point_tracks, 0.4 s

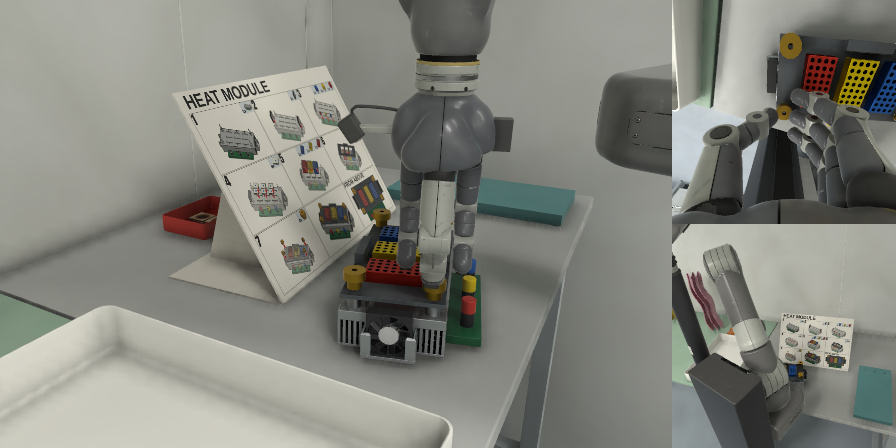R 104 37 601, 0 93 36, 20 -35 92, 14, tips 0 -20 176, 30 17 178, 0 17 178, -30 17 178. Base. Camera 361, 0 -94 -35
0: (440.7, 146.8, 0.558)
1: (432.3, 264.4, 0.586)
2: (433.4, 251.4, 0.617)
3: (0.000, -0.020, 0.176)
4: (0.030, 0.017, 0.178)
5: (0.000, 0.017, 0.178)
6: (-0.030, 0.017, 0.178)
base: (0.000, 0.000, 0.000)

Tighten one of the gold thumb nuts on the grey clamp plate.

0: (440.9, 147.2, 0.559)
1: (446.2, 263.2, 0.589)
2: (421.5, 253.2, 0.614)
5: (0.000, 0.018, 0.177)
